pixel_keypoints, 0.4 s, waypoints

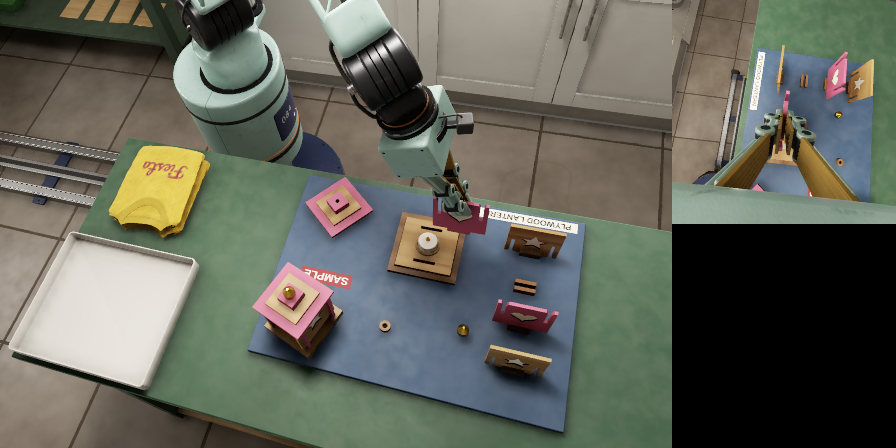R 221 -36 1025, 47 51 72, -28 86 -43, 5. Camera 1103, -13 -47 -87

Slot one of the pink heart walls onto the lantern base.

R571407561595457556592469559
